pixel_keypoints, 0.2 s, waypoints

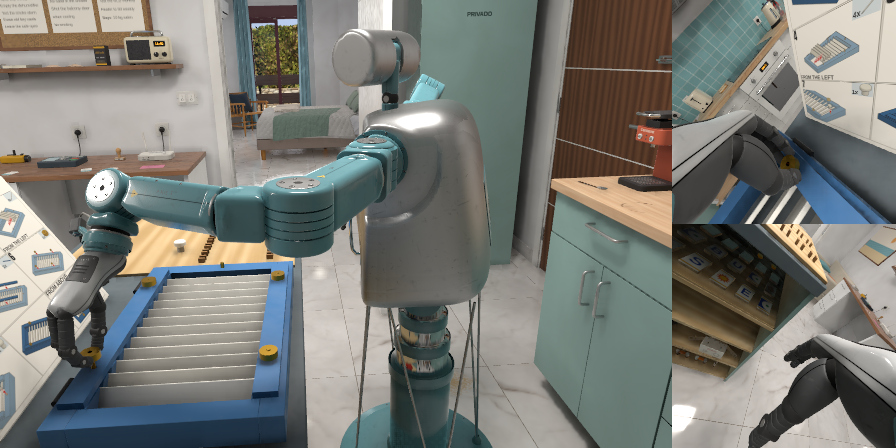R 81 7 1627, 10 95 31, -96 0 30, 96, tips 15 -12 123, 21 106 124, 4 106 125. L -348 177 669, 3 94 33, 21 -33 92, 18, tips 15 -29 124, 22 -62 125, 4 -62 125. Base. Camera 1340, -2 -94 -33

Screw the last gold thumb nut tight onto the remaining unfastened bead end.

R520451500539502500506502500 L237579503261686494249701514t501481494i498512496m500507498 B500499500
